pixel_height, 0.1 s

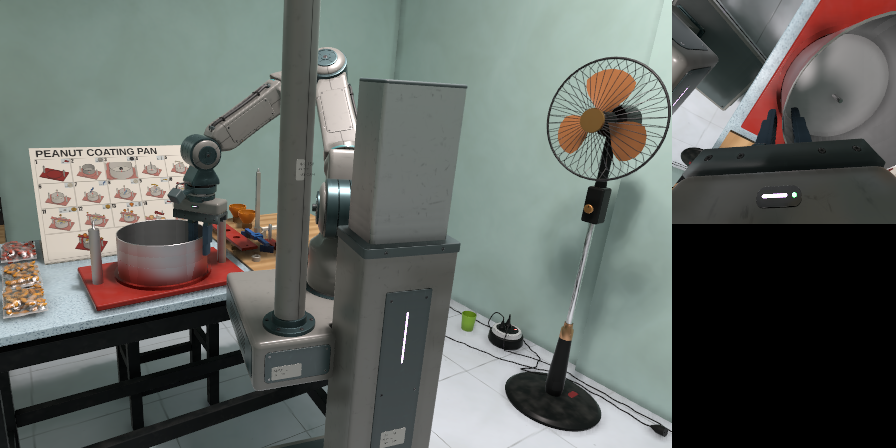R -288 398 1046, -2 100 1, -97 -2 25, 20. Base. Camera 489, 2 29 96, 100 -7 0

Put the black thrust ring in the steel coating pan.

R199246095 B500500500
